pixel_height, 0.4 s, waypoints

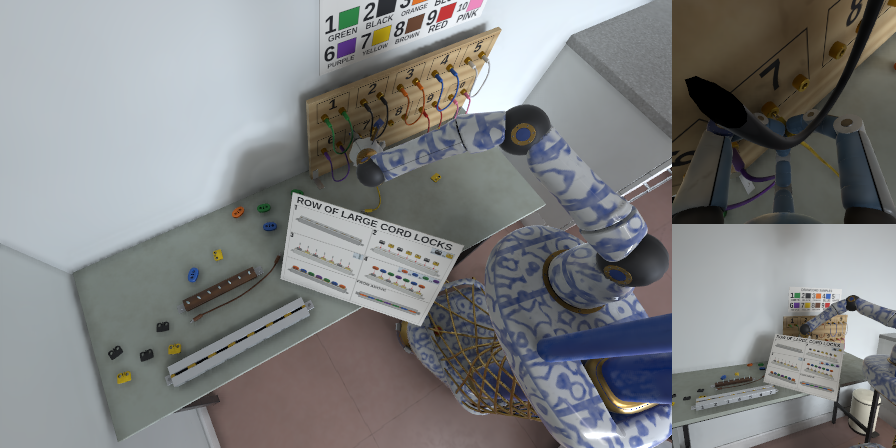R 119 876 661, 1 62 79, 67 58 -46, 5, tips 0 -8 130, 12 5 133, -11 5 133. Base. Camera 1016, 4 91 41, 100 -4 0

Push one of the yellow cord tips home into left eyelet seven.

R360140141500500500495t500502500i491496493m509496493 B500500500
